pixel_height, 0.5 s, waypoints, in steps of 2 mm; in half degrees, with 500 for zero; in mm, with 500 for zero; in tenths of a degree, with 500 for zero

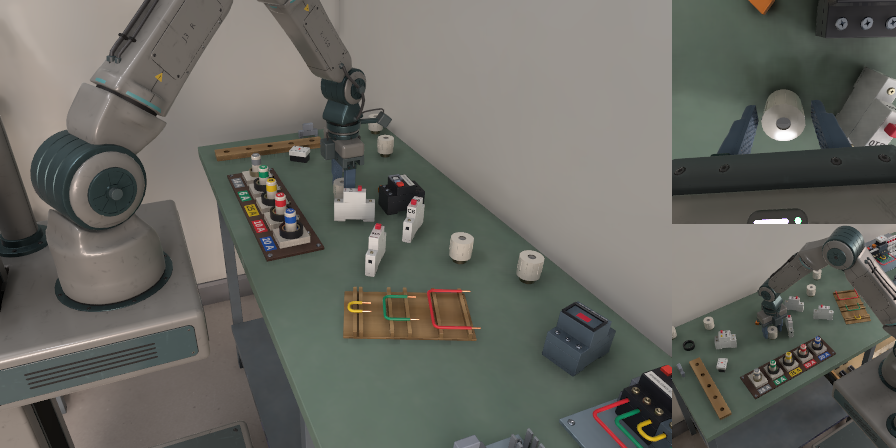R 13 542 1041, 0 100 0, 36 0 -93, 55. Base. Camera 1378, 0 52 85, 100 0 0

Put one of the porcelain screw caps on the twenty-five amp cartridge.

R342186418500501500473
